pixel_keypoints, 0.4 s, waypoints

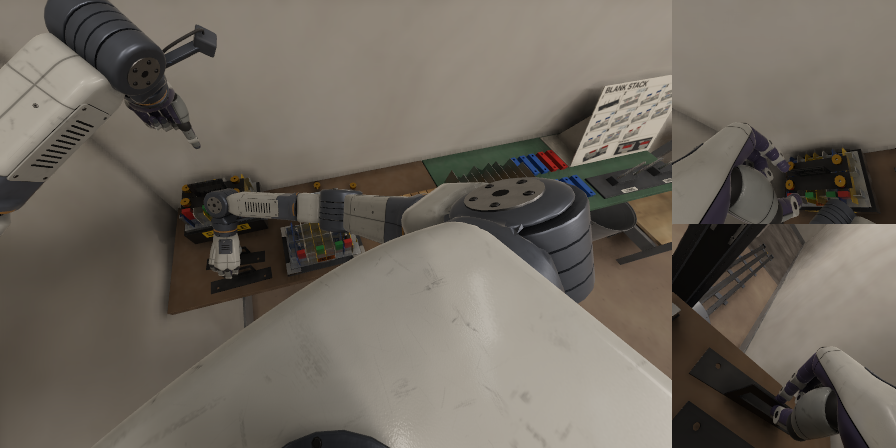R -313 140 696, -24 57 78, 18 82 -54, 0, tips 15 39 124, 17 53 126, 7 44 74, -10 40 66, -22 39 59. L -299 -181 461, 0 48 88, 63 68 -37, 15, tips 15 -26 124, 15 -68 126, 7 -44 74, -10 -40 66, -22 -39 59. Base. Head -38 61. Camera 733, 0 -49 -87

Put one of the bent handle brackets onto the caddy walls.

R385526420392552432392562431t501511496i502486494m500500494r500500495l501500497 Lt500500500i500501500m500500500r500500500l500500500
